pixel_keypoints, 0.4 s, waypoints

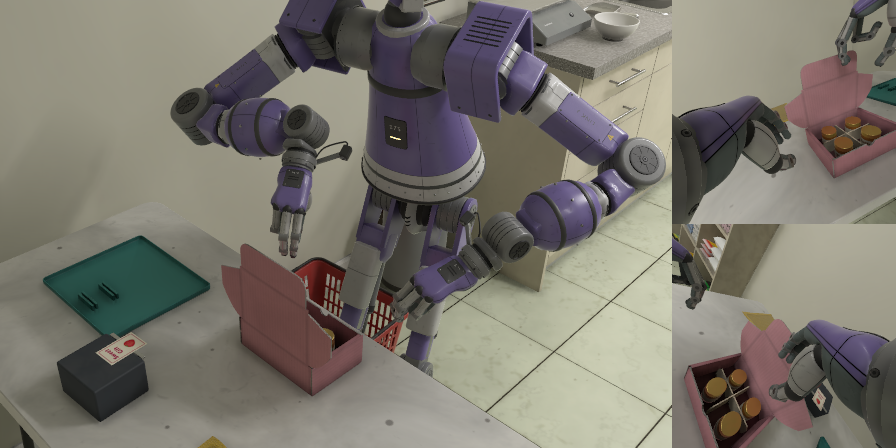R -80 36 1438, -11 92 37, -16 35 -92, 46, tips 16 16 125, 23 77 126, 6 77 125, -10 40 66. L 127 156 1393, -46 69 56, 72 -9 69, 25, tips 15 -27 124, 23 -67 125, 6 -67 125, -10 -40 66. Base. Camera 1054, 2 -84 -54

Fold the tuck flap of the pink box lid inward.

R444408473458502460437513468t500500500m500500500r500500500 L604563500576625498562631501t500500500i500500500m500500500r500501499 B500500500
